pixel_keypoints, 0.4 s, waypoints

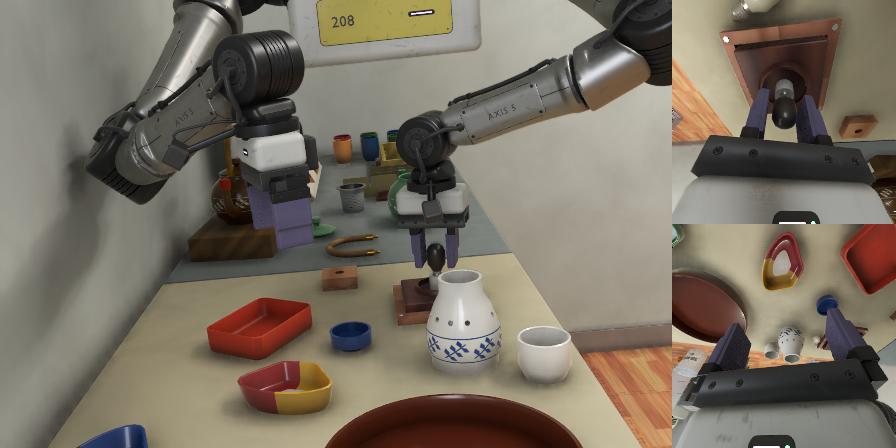R -61 1 853, 12 96 25, -33 -20 92, 94. L 146 47 1121, 10 96 26, -95 2 31, 36. Base. Camera 424, -10 -96 -26

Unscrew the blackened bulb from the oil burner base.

R429340500 L593427500585543511614552489
